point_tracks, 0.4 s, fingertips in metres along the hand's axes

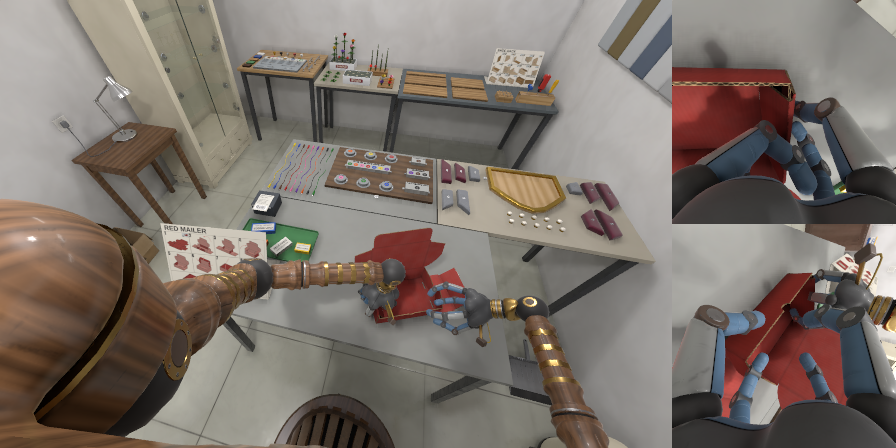R 360 302 939, -80 16 58, -19 -98 2, 80, tips 0 -50 179, 49 0 179, 0 49 179, -50 0 179. L 149 322 1030, -9 61 79, -55 63 -55, 52, tips 0 21 180, -30 0 97, 7 -51 178, -27 0 179. Base. Camera 1031, 0 -65 -76
0: (470.9, 307.2, 0.869)
1: (437.1, 319.9, 0.938)
2: (431.8, 292.8, 0.940)
3 thumb: (0.000, -0.050, 0.179)
4 index: (0.049, 0.000, 0.179)
5 middle: (0.000, 0.049, 0.179)
6 ring: (-0.050, 0.000, 0.179)
10: (379.4, 291.9, 0.935)
11: (368.3, 311.4, 1.010)
12: (376.7, 296.9, 1.049)
13 thumb: (0.000, 0.021, 0.180)
14 index: (-0.030, 0.000, 0.097)
15 middle: (0.007, -0.051, 0.178)
16 ring: (-0.027, 0.000, 0.179)
base: (0.000, 0.000, 0.000)

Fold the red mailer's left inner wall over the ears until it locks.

0: (470.7, 307.1, 0.872)
1: (437.0, 320.0, 0.940)
2: (431.6, 292.7, 0.943)
4 index: (0.050, 0.000, 0.179)
5 middle: (0.000, 0.050, 0.179)
10: (377.5, 292.4, 0.950)
11: (366.0, 311.9, 1.023)
12: (375.1, 297.7, 1.064)
13 thumb: (0.000, 0.017, 0.179)
14 index: (-0.029, 0.000, 0.105)
15 middle: (-0.001, -0.060, 0.180)
